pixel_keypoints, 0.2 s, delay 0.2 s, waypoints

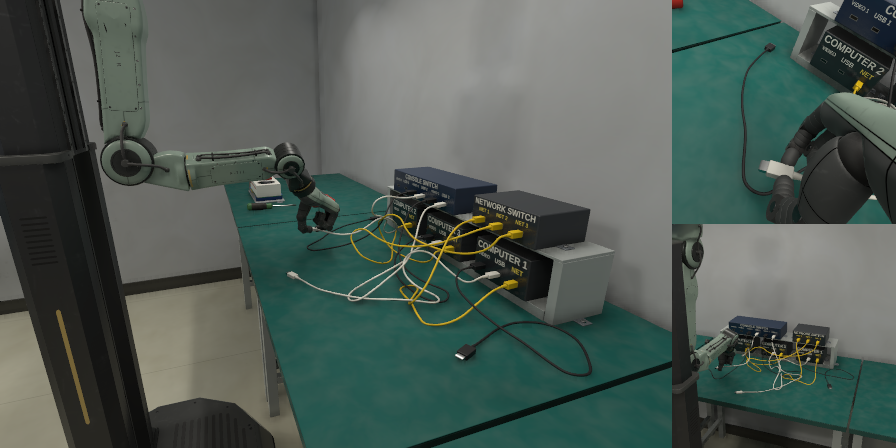R -64 27 1103, -18 88 44, 83 -11 54, 2, tips 22 41 128, 25 70 131, 8 54 74, -14 53 66. Base. Camera 1211, -2 -95 -30

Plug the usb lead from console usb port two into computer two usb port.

R486449516479503528483502520t502512495i502489494m500500501r500499501 B500500500
